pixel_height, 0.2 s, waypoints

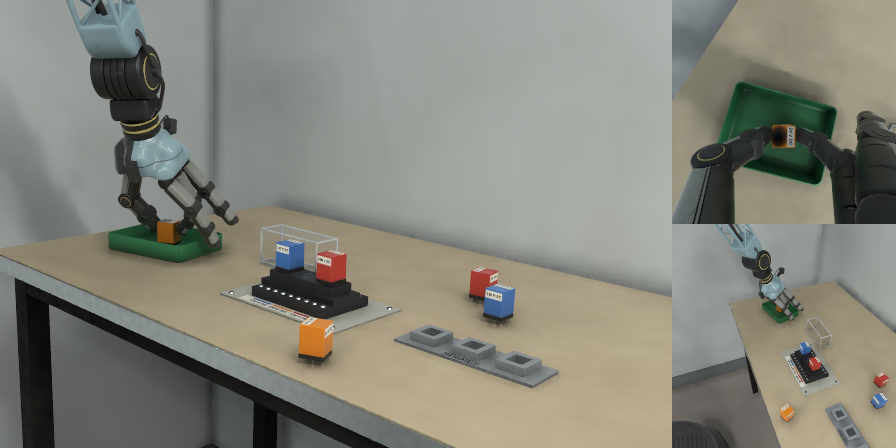R -274 297 1320, 14 91 38, 96 -3 -28, 26, tips 0 -26 175, 30 103 174, 0 23 178, -30 94 177. Camera 347, 1 21 98, 100 -4 0

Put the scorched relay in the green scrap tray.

R167222050500500500502t500498500i500502499m500502500r500503499
